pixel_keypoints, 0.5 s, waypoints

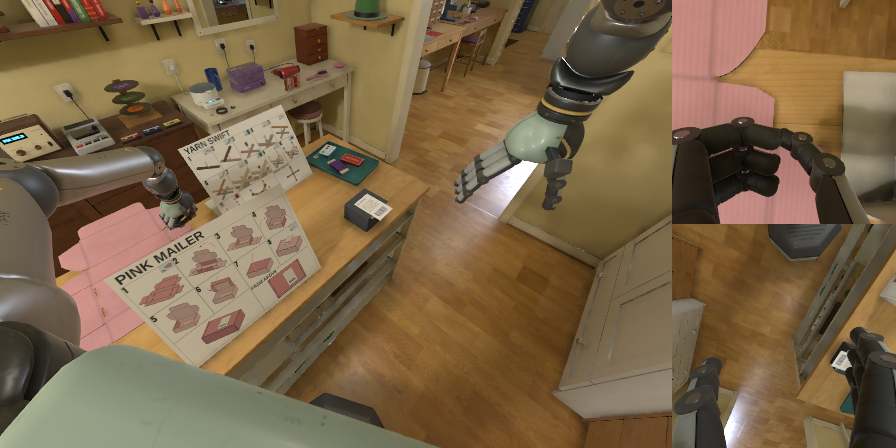R 304 -53 450, 0 65 76, -97 -20 17, 126, tips 0 -75 145, 23 74 147, 0 74 147, -23 74 147. L -523 -24 885, -20 40 89, 71 -57 42, 0, tips 0 0 145, 23 -11 108, 0 -12 108, -23 -11 108. Base. Head 15 49. Camera 1528, 0 -65 -76

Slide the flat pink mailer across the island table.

R710363496712467497624445497 L348475541362495536357500537t500500500i500500500m500500500r500500500 B500500500
